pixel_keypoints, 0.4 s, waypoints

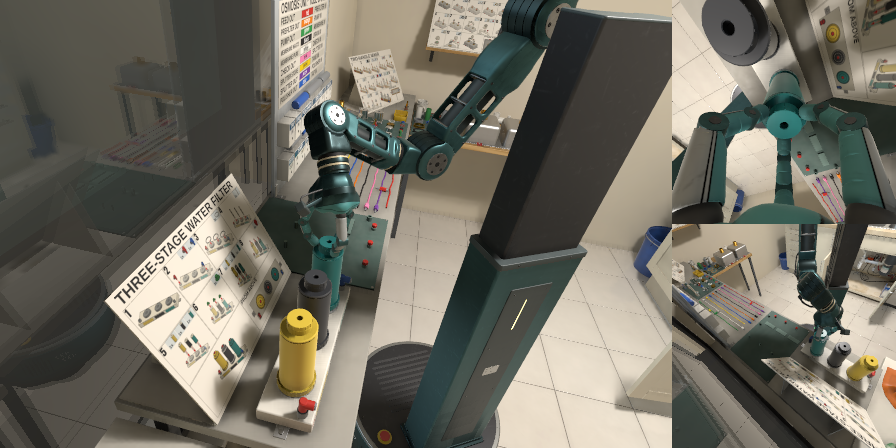R -14 37 818, -9 82 56, -36 -55 75, 42, tips 0 -29 152, 26 15 152, -25 14 152. Base. Camera 697, 9 -82 -56

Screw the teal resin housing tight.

R497450500491533509493516492t500519493i477487489m523487489 B500500500
